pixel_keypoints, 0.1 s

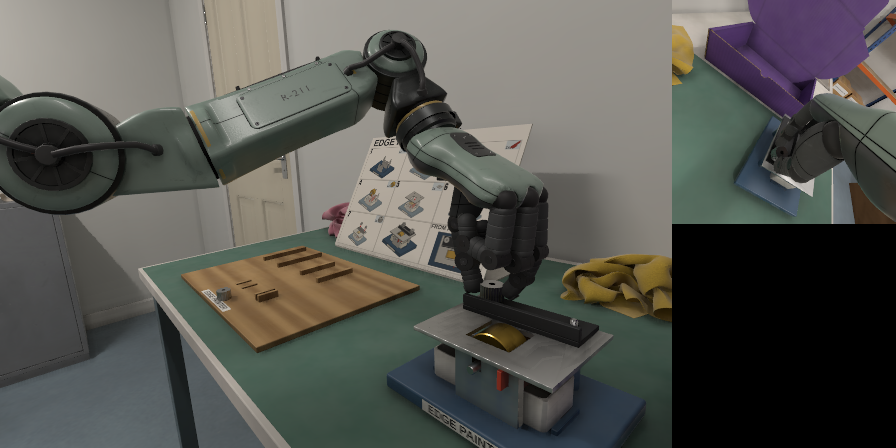R 164 59 397, 5 98 19, 59 13 -80, 5, tips 15 39 149, 27 74 150, 8 54 84, -14 50 74. Camera 251, -7 -98 -20

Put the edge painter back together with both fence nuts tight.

R657411501645578496662586507t510513496i497488496m500500500r500500500
